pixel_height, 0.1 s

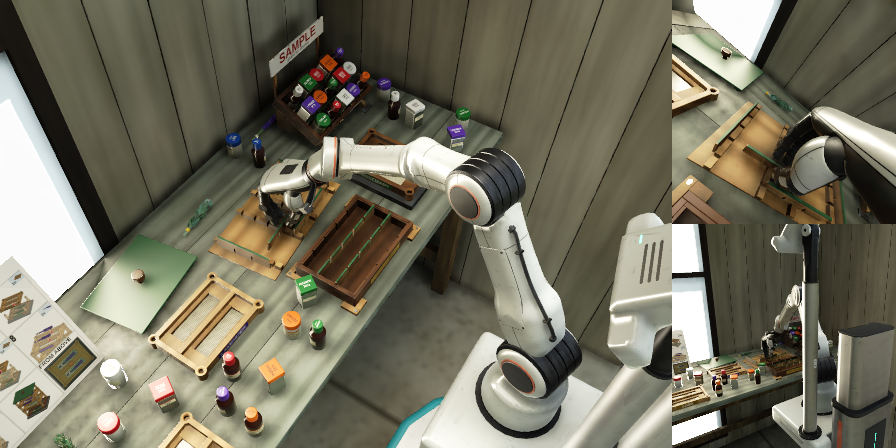R -138 1237 1002, -2 100 1, -89 -2 45, 12, tips 21 50 177, 33 83 178, 9 84 178, -14 57 94, -31 56 84. Base. Camera 1288, -1 78 62, 100 1 0

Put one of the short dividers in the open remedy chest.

R282218046500500500501t500500500i499500500m500500500r500500499l500500500 B500500500
